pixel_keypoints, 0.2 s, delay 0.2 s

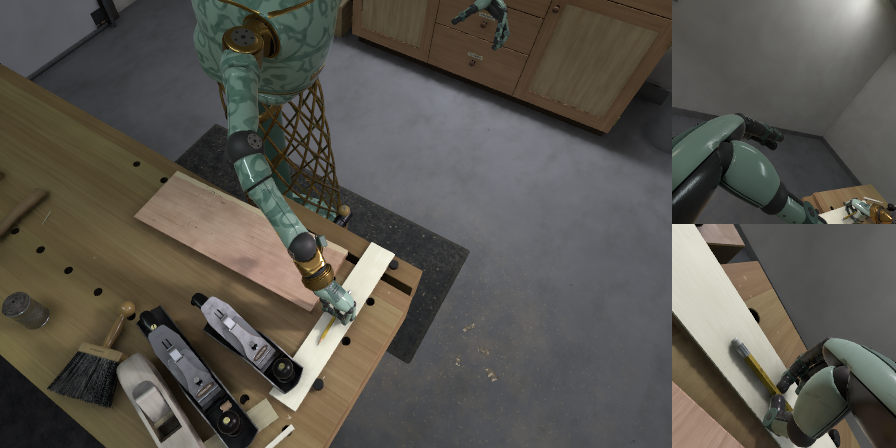R 2 202 964, -12 70 71, 85 45 -29, 0, tips 14 28 91, 16 43 92, 6 37 57. L 294 -404 944, -62 77 -17, -78 -57 26, 81, tips 13 10 103, 18 -89 104, 3 -89 105. Camera 1807, 0 -54 -84

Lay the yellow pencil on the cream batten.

R506588501495634501503641501t500503499i500497498m500500500 L669154500
